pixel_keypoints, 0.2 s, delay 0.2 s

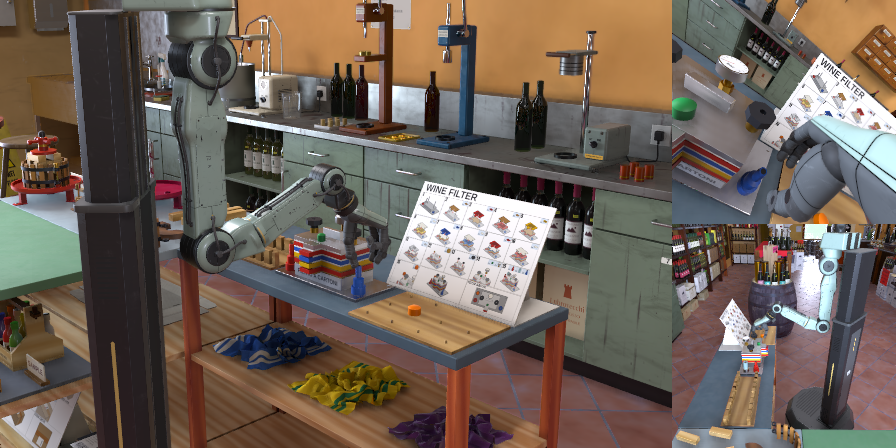R 74 89 2156, 3 96 27, 81 -18 56, 45, tips 19 24 148, 30 88 150, 8 88 150, -13 48 80. Base. Camera 763, -1 -96 -27

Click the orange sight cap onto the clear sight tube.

R551502472547578465564565473t500500500i500500500m499501500r500500499 B500500500
